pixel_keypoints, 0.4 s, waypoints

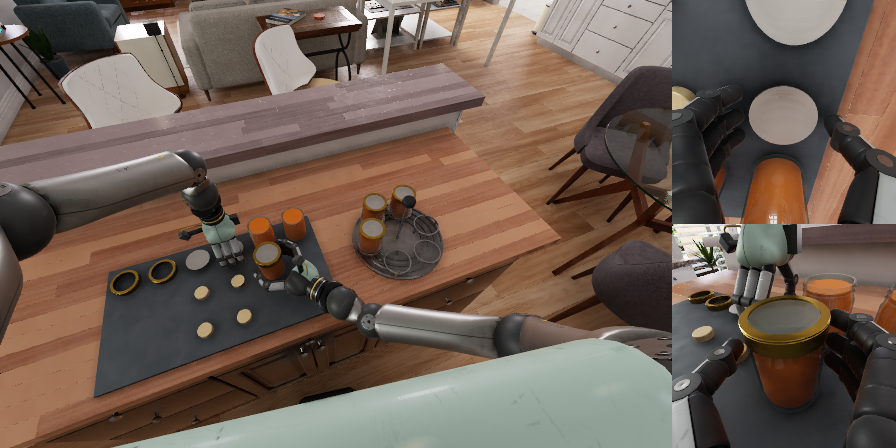R -176 100 748, -83 -36 43, 55 -67 50, 78, tips 0 -48 145, 23 47 147, 0 47 147, -23 47 146. L -310 70 822, 0 60 80, -36 -75 56, 76, tips 0 48 145, 23 -46 147, 0 -46 147, -23 -46 146. Base. Camera 738, 0 -59 -80

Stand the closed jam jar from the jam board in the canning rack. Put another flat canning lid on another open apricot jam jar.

R468584500423572503445536498t500504500i500495500m500495500r500494500 L381498501393517498397553504t500495500i500506500m500506500r500506500 B500501500
